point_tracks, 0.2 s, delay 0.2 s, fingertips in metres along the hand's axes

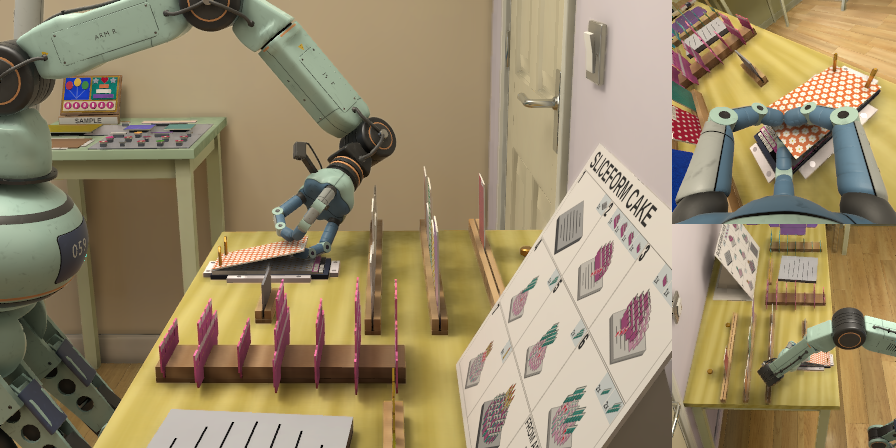R -64 26 1427, -47 64 -61, -36 50 79, 8, tips 0 -9 133, 8 4 133, -15 9 145. Base. Camera 463, -2 -96 -27
0: (329.9, 191.3, 1.500)
1: (295.7, 235.4, 1.416)
2: (289.7, 244.3, 1.438)
3 thumb: (0.000, -0.009, 0.133)
4 index: (0.008, 0.004, 0.133)
5 middle: (-0.015, 0.009, 0.145)
base: (0.000, 0.000, 0.000)

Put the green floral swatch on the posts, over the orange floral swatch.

0: (335.2, 191.3, 1.500)
1: (301.2, 235.5, 1.415)
2: (295.3, 244.2, 1.437)
5 middle: (-0.015, 0.008, 0.146)
